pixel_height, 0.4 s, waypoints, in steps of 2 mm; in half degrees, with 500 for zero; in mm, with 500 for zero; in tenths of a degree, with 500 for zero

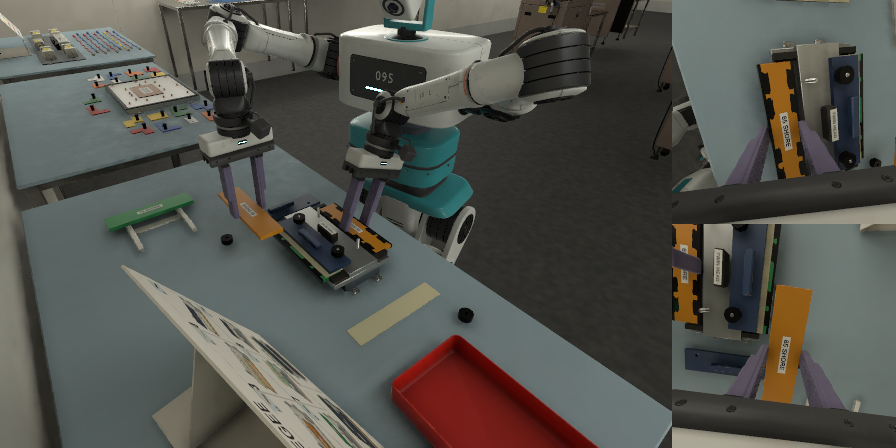R -184 447 679, 0 100 0, -80 0 -60, 49. L 40 509 704, -27 94 -21, -75 -34 -56, 47. Base. Camera 1404, 0 59 81, 100 0 0

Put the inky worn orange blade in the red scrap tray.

R247205479500501501494 L354223447499500501515 B500500500
